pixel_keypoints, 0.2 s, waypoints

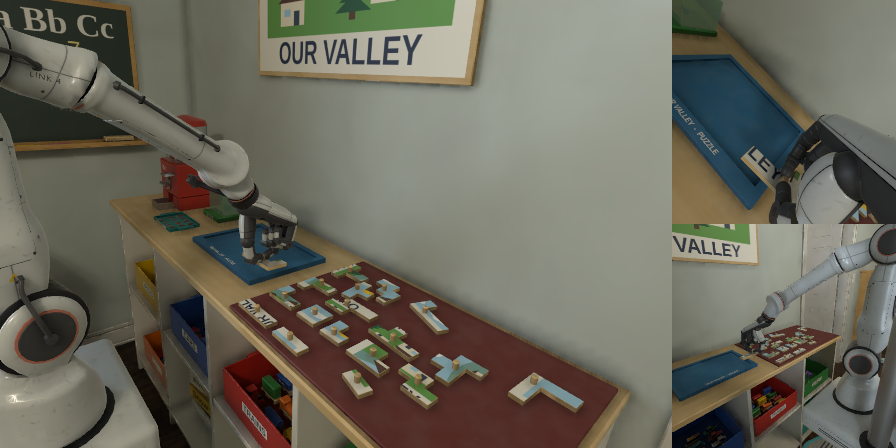R -175 92 982, -5 94 32, 56 -24 79, 0, tips 25 54 154, 26 82 156, 9 64 89, -15 61 80, -31 59 73. Base. Camera 479, 5 -94 -33

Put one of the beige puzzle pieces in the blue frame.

R418479537417548538422544537t500505498i501496498m500500500r500500500l501500500 B500500500
